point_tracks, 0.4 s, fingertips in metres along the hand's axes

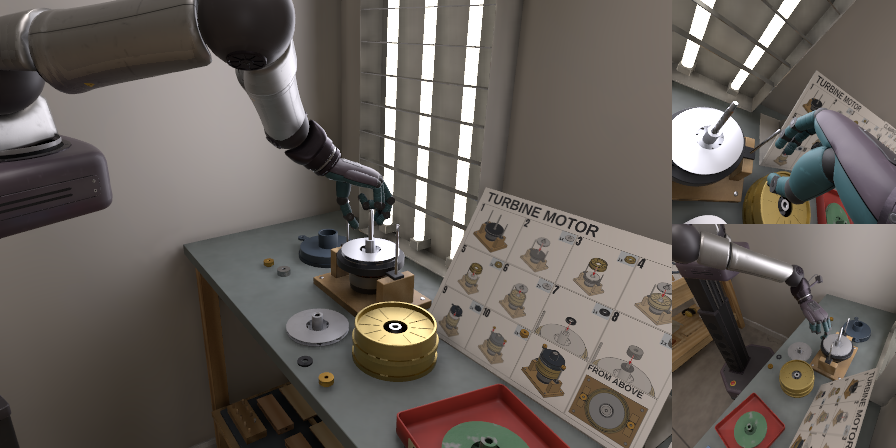R 58 -9 990, 17 92 36, 96 -24 14, 32, tips 15 23 124, 23 70 125, 6 71 126, -10 41 66, -21 39 60. Base. Camera 572, -1 -93 -37
0: (355.2, 157.6, 0.946)
1: (352.2, 221.5, 0.986)
2: (378.3, 215.0, 0.993)
3 thumb: (0.015, 0.023, 0.124)
4 index: (0.023, 0.070, 0.125)
5 middle: (0.006, 0.071, 0.126)
6 ring: (-0.010, 0.041, 0.066)
7 little: (-0.021, 0.039, 0.060)
base: (0.000, 0.000, 0.000)

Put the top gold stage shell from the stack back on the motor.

0: (328.3, 217.4, 0.887)
1: (344.7, 279.2, 0.933)
2: (370.7, 266.2, 0.930)
3 thumb: (0.015, 0.023, 0.125)
4 index: (0.024, 0.071, 0.125)
7 little: (-0.022, 0.039, 0.059)
